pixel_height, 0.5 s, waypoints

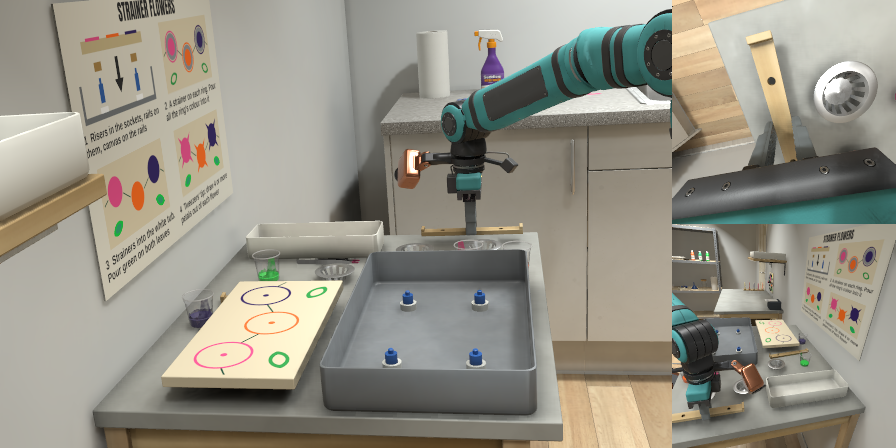R 239 518 1620, 0 100 -1, -19 -1 -98, 23. Camera 550, -2 29 96, 100 8 0

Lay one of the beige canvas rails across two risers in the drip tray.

R455219106500500500477
